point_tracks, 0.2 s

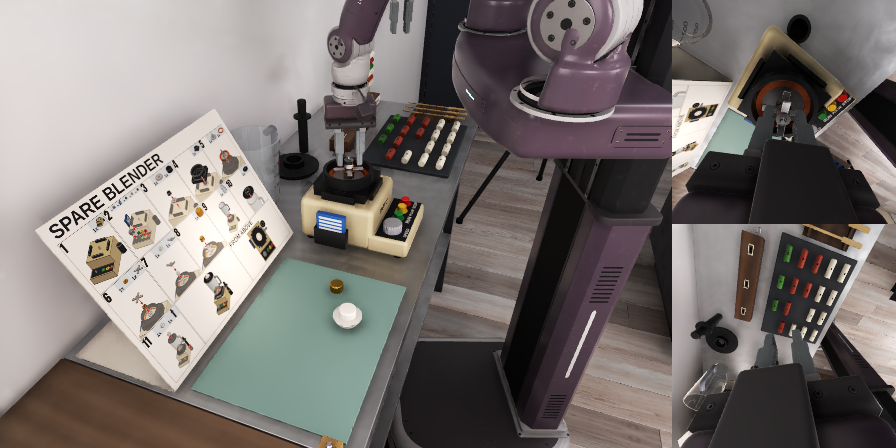R 161 -495 1231, 0 81 59, 99 -7 8, 22. L 26 -133 979, 1 81 58, 100 -6 6, 28. Base. Camera 632, -1 -81 -58
0: (402.6, -26.2, 1.160)
1: (390.7, 26.9, 1.229)
2: (407.2, 26.3, 1.233)
10: (348.6, 98.8, 0.909)
11: (360.0, 155.9, 0.980)
12: (336.2, 157.0, 0.977)
base: (0.000, 0.000, 0.000)

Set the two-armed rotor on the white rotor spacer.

0: (402.6, -26.2, 1.160)
1: (390.6, 26.9, 1.229)
2: (407.1, 26.3, 1.233)
10: (348.3, 98.6, 0.909)
11: (360.9, 155.6, 0.980)
12: (334.7, 156.8, 0.977)
